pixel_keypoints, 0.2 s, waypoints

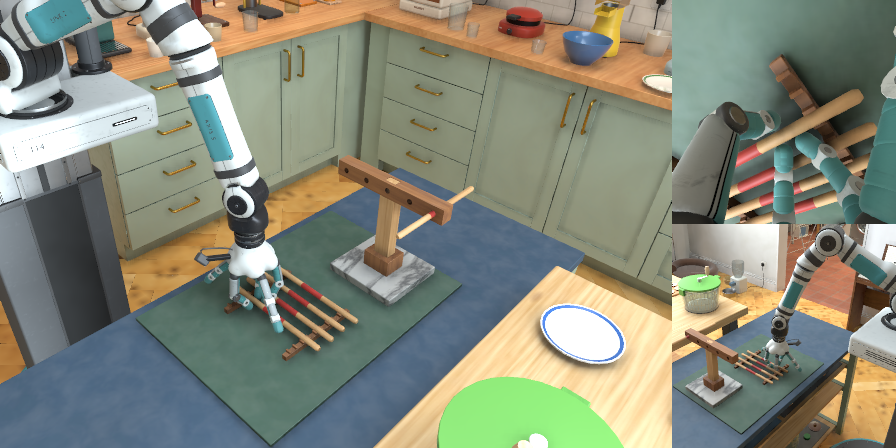R -169 159 1199, 0 84 54, 68 -39 62, 22, tips 0 -19 146, 113 -36 129, 11 15 146, -11 15 146, -113 -36 129. Base. Camera 857, 5 -82 -57

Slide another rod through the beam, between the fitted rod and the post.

R415541500413616502426605498t500503500i500499500m498498500r502498500l500500500 B500500500
